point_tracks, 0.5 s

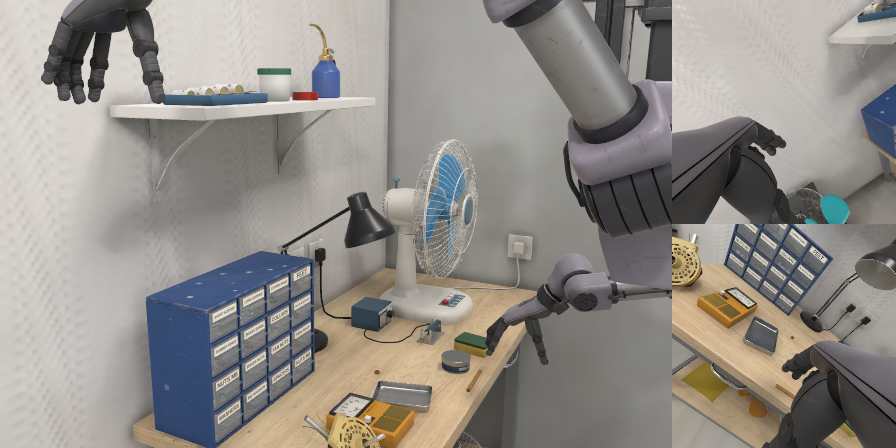R 402 289 1387, 0 97 23, -88 -11 47, 96, tips 15 -12 123, 26 105 124, 5 106 125, -16 106 122, -40 102 103. L -255 -155 738, 0 97 23, 88 11 -47, 96, tips 15 12 123, 26 -105 124, 5 -106 125, -16 -106 122, -40 -102 103. Base. Camera 729, 0 -97 -23
0: (519.4, 301.9, 1.360)
1: (542.9, 358.5, 1.359)
2: (490.0, 347.7, 1.414)
3: (0.015, -0.012, 0.123)
4: (0.026, 0.105, 0.124)
5: (0.005, 0.106, 0.125)
6: (-0.016, 0.106, 0.122)
7: (-0.040, 0.102, 0.103)
10: (111.0, -15.9, 0.711)
11: (155.7, 92.2, 0.711)
12: (85.6, 91.3, 0.766)
13: (0.015, 0.012, 0.123)
14: (0.026, -0.105, 0.124)
15: (0.005, -0.106, 0.125)
16: (-0.016, -0.106, 0.122)
17: (-0.040, -0.102, 0.103)
base: (0.000, 0.000, 0.000)

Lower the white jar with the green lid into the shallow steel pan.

base: (0.023, 0.007, 0.034)
